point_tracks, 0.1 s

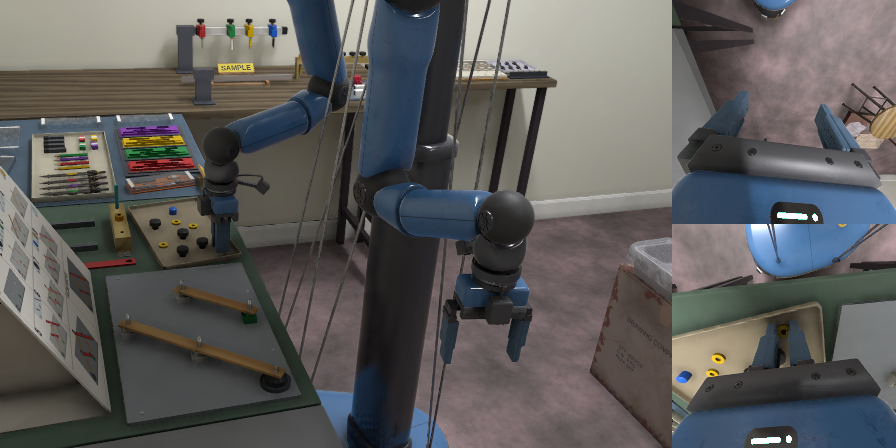R -247 42 1625, -8 89 45, 40 44 -80, 18. L 215 190 1138, -7 89 45, 99 0 16, 94. Base. Camera 1604, 7 -89 -45
0: (219.8, 191.5, 1.571)
1: (216.8, 238.7, 1.640)
2: (221.8, 246.8, 1.610)
10: (492.4, 281.4, 1.084)
11: (515.3, 349.1, 1.148)
12: (442.2, 351.1, 1.129)
base: (0.000, 0.000, 0.000)

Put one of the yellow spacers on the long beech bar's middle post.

0: (219.8, 191.4, 1.570)
1: (217.1, 239.0, 1.638)
2: (221.6, 246.4, 1.610)
10: (492.5, 281.4, 1.084)
11: (515.3, 349.2, 1.147)
12: (442.2, 351.1, 1.129)
